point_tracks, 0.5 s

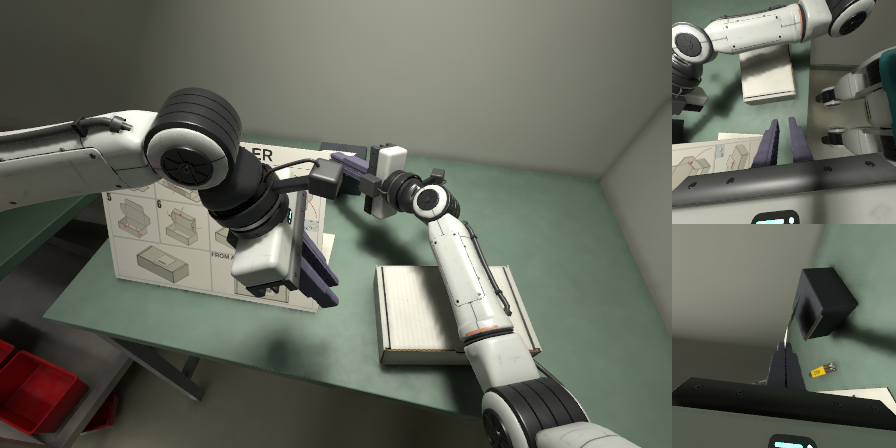R 5 -138 689, -60 -43 67, -6 86 50, 0. L -12 89 436, 37 60 71, 0 77 -64, 19. Base. Head 2 50. Camera 581, 0 -64 -77
0: (375.7, 177.1, 0.608)
1: (337.5, 153.6, 0.684)
2: (336.9, 162.7, 0.694)
10: (282.9, 238.6, 0.350)
11: (326.1, 301.9, 0.423)
12: (326.7, 276.2, 0.448)
base: (0.000, 0.000, 0.000)
head: (0.035, 0.872)

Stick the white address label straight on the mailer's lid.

0: (401.6, 196.8, 0.562)
1: (356.1, 170.0, 0.636)
2: (355.3, 179.5, 0.646)
head: (0.032, 0.872)
